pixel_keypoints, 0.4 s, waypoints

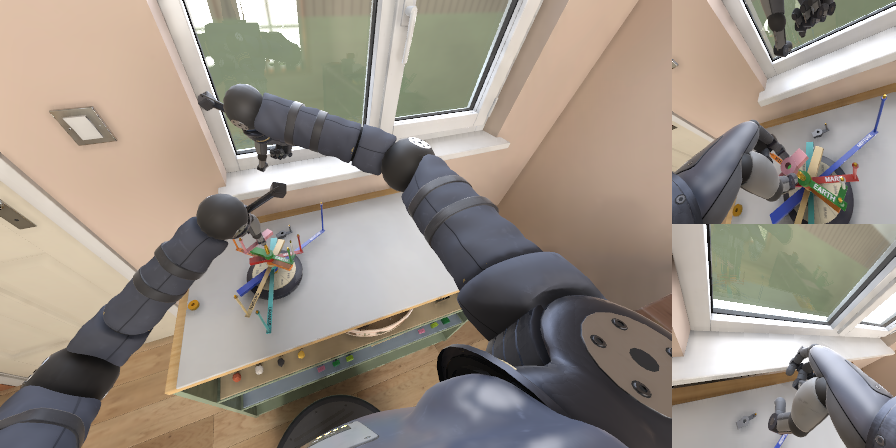R -181 -166 620, -19 62 76, 31 -69 65, 21, tips 17 22 107, 17 73 107, 7 44 74, -10 41 66, -21 39 60. L -197 30 574, 16 58 80, 58 60 -55, 12, tips 15 -26 125, 15 -62 126, 7 -44 63, -10 -43 57, -22 -42 51. Base. Head -26 46. Camera 624, 0 -70 -72

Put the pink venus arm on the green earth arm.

R433347499429416495439403504t500500500i500500500m500500500r500500500l500500500 L402474506427522511423515500t501491498i501509498m499499499r500500500l500500500 B500500500 E499500
